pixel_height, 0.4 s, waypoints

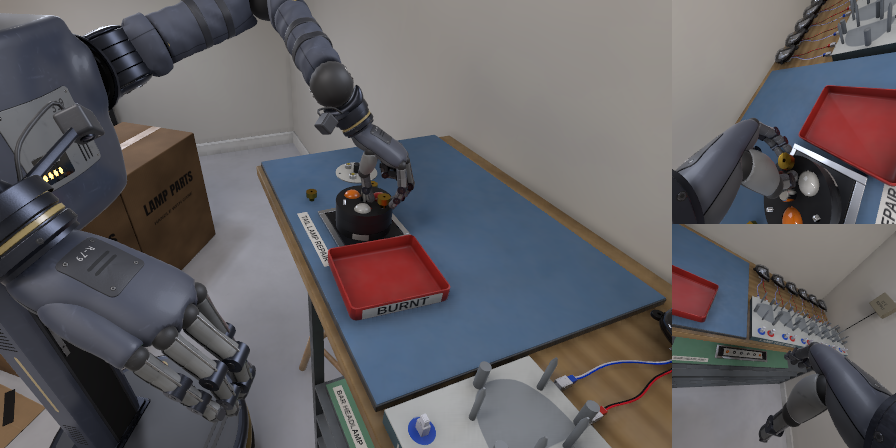R -132 289 196, 0 100 0, 98 0 -18, 96, tips 15 -12 123, 21 106 124, 4 106 125, -13 107 122, -28 104 102. L 91 392 621, 0 100 1, -97 -1 25, 27, tips 15 -26 124, 24 -68 126, 7 -68 125, -10 -41 66, -22 -39 59. Base. Camera 497, 1 59 81, 100 -1 0

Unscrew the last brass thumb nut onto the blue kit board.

R175361208 L382196105499565500501t500500500i500500500m500500500r500500500l500500500 B500500500
